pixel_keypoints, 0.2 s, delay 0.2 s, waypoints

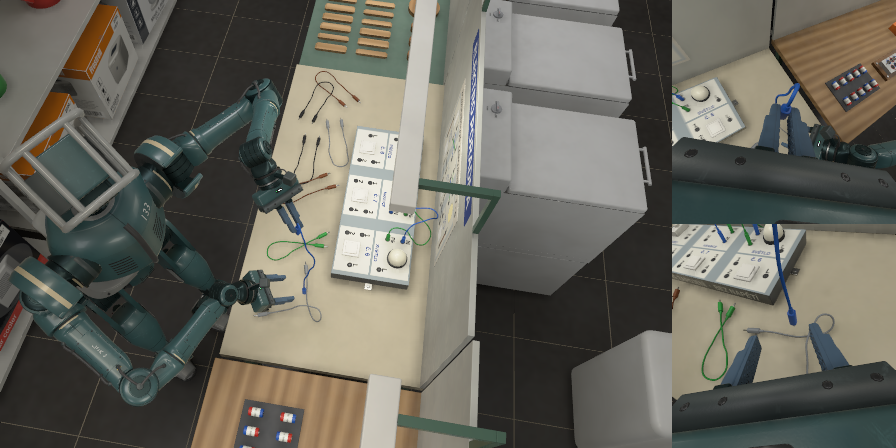R -149 190 1523, 72 2 70, 39 82 -42, 60. L -102 4 1299, 42 83 36, -78 54 -32, 11. Base. Camera 1572, 3 -47 -88

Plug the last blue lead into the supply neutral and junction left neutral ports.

R419601506449583503456610509 L436440499456504500462498498 B500500500
